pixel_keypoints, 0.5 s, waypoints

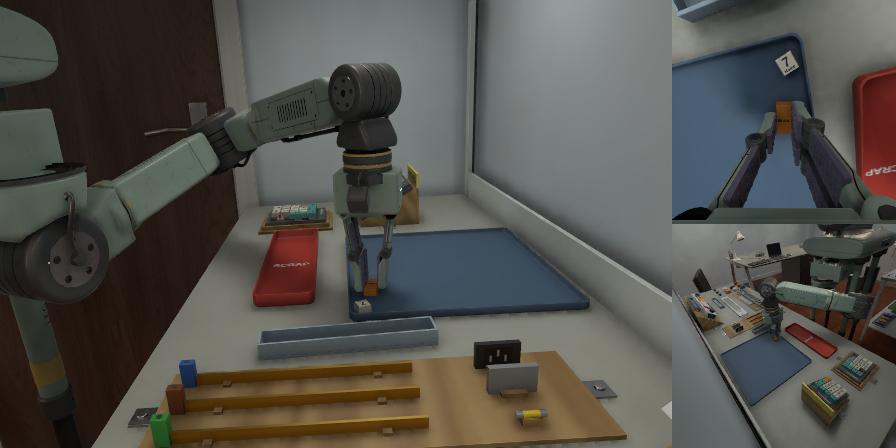R 50 70 657, 6 95 29, -97 -1 24, 16. Base. Camera 288, -6 -96 -29

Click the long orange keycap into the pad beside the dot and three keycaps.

R516404535527527539513528527 B500500500
